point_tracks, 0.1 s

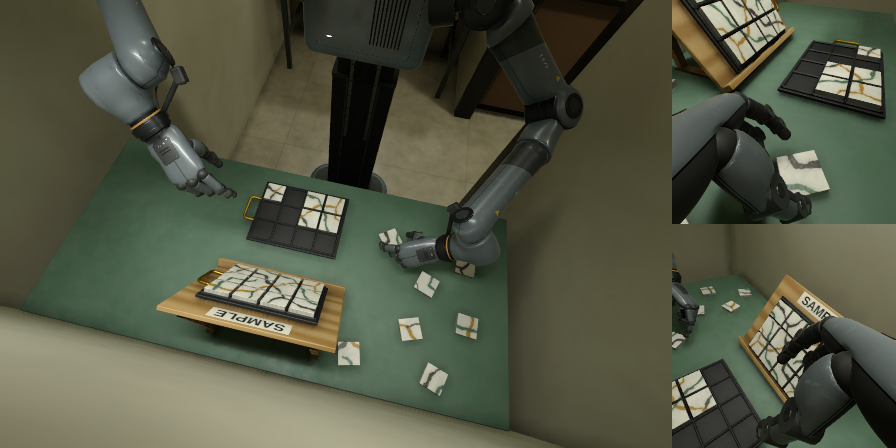R -230 -90 634, 33 22 92, 36 87 -34, 42, tips 17 6 124, 27 86 125, 6 44 75, -13 40 66. L 165 48 852, -24 -15 96, 89 -43 16, 42, tips 16 -6 124, 27 -86 125, 6 -44 75, -13 -40 67. Base. Camera 825, 5 -42 -91
0: (172.5, 152.5, 0.523)
1: (216.8, 165.4, 0.644)
2: (224.1, 190.9, 0.623)
3: (0.017, 0.006, 0.124)
4: (0.027, 0.086, 0.125)
5: (0.006, 0.044, 0.075)
6: (-0.013, 0.040, 0.066)
10: (417.9, 251.0, 0.737)
11: (405.8, 235.6, 0.857)
12: (386.0, 245.7, 0.847)
13: (0.016, -0.006, 0.124)
14: (0.027, -0.086, 0.125)
15: (0.006, -0.044, 0.075)
16: (-0.013, -0.040, 0.067)
base: (0.000, 0.000, 0.000)

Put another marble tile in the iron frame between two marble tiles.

0: (172.3, 152.5, 0.523)
1: (216.6, 165.4, 0.644)
2: (224.0, 190.8, 0.623)
3: (0.017, 0.007, 0.124)
10: (418.5, 251.7, 0.738)
11: (406.1, 236.1, 0.858)
12: (386.2, 246.4, 0.848)
14: (0.027, -0.087, 0.125)
base: (0.000, 0.000, 0.001)
